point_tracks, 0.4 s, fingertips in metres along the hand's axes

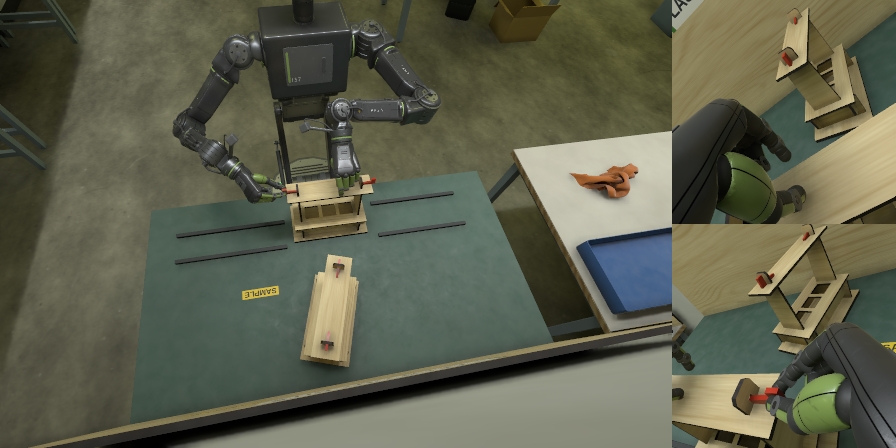R -164 -100 956, 85 7 52, 16 91 -39, 0, tips 16 40 125, 17 56 126, 7 45 62, -10 43 56, -22 42 51. L 12 -110 965, 1 66 75, -17 -74 65, 14, tips 15 -26 124, 16 -67 126, 6 -44 74, -10 -40 66, -21 -39 59. Base. Camera 1050, 4 -45 -89
0: (241.6, 184.7, 0.894)
1: (280.8, 187.3, 0.960)
2: (281.4, 193.0, 0.952)
3 thumb: (0.016, 0.040, 0.125)
4 index: (0.017, 0.056, 0.126)
5 middle: (0.007, 0.045, 0.062)
6 ring: (-0.010, 0.043, 0.056)
7 little: (-0.022, 0.042, 0.051)
10: (339.1, 155.4, 0.875)
11: (338.0, 183.7, 0.976)
12: (340.0, 191.1, 0.954)
13 thumb: (0.015, -0.026, 0.124)
14 index: (0.016, -0.067, 0.126)
15 middle: (0.006, -0.044, 0.074)
16 ring: (-0.010, -0.040, 0.066)
17 little: (-0.021, -0.039, 0.059)
base: (0.000, 0.000, 0.000)

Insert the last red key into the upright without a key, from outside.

0: (241.9, 184.9, 0.894)
1: (281.0, 187.0, 0.961)
2: (281.7, 193.6, 0.953)
3 thumb: (0.017, 0.034, 0.125)
4 index: (0.017, 0.062, 0.126)
7 little: (-0.021, 0.041, 0.051)
10: (338.9, 156.1, 0.877)
11: (337.7, 183.8, 0.980)
12: (339.9, 192.2, 0.955)
13 thumb: (0.016, -0.022, 0.125)
14 index: (0.015, -0.068, 0.126)
15 middle: (0.006, -0.044, 0.075)
16 ring: (-0.010, -0.040, 0.067)
